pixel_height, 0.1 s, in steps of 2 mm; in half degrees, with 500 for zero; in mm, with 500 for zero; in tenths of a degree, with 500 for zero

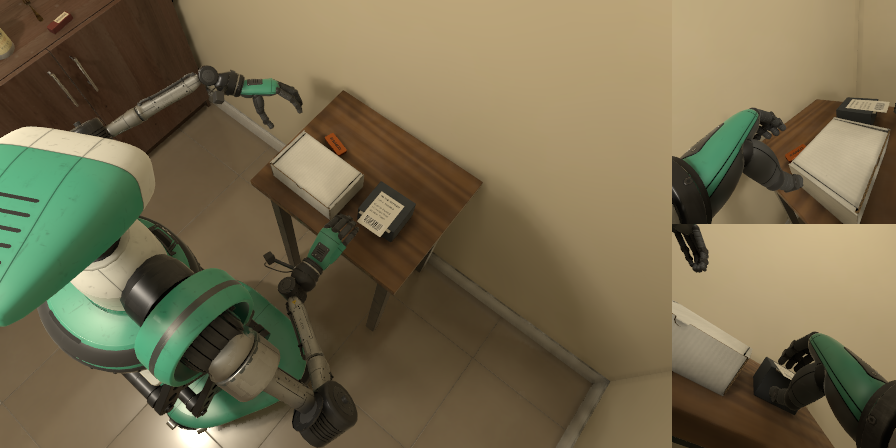R 8 1135 490, 48 58 66, 36 -82 45, 37, tips 15 19 125, 21 71 126, 4 72 125, -12 72 122, -28 75 109. L -146 1049 783, 47 83 -31, -87 38 -31, 76, tips 15 -1 124, 21 -93 125, 4 -92 125, -13 -93 122, -27 -94 107. Base. Camera 1998, 0 92 40, 100 0 0

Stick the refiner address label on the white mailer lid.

R356236431513501486497t500501500i500500499m500499500r500500500l500499500 L283115475500500500501t500500500i500499500m500500500r500500500l499500500 B500500500
